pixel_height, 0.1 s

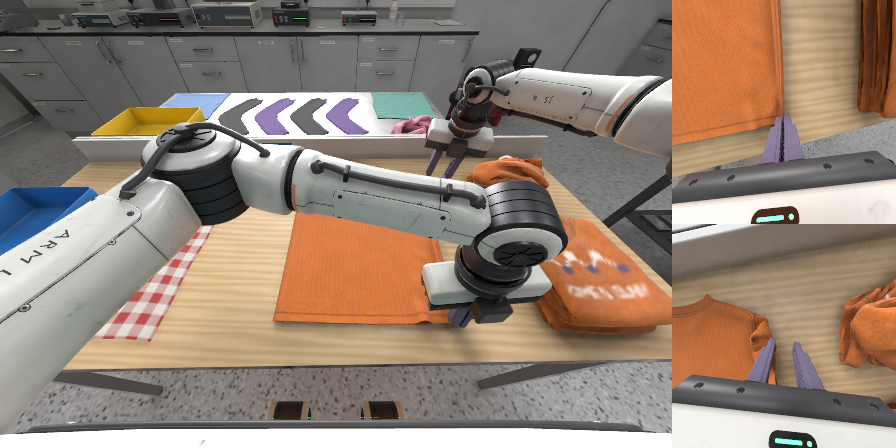R 273 391 502, 0 99 17, 95 5 -29, 32. L 213 404 134, 21 98 0, 98 -21 1, 3. Base. Head 0 49. Camera 428, 0 75 66, 100 0 0

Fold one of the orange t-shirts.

R435178046499504501500 L456318023500500500501 E501500
